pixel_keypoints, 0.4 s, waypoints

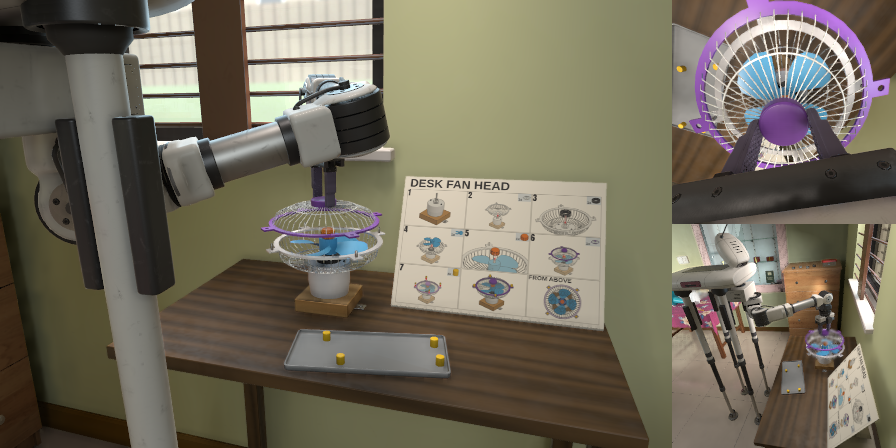R -27 -56 1096, 1 97 25, -44 -22 87, 52. Base. Camera 1234, -2 -97 -26

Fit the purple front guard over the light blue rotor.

R489391508497478512484470504 B500500500
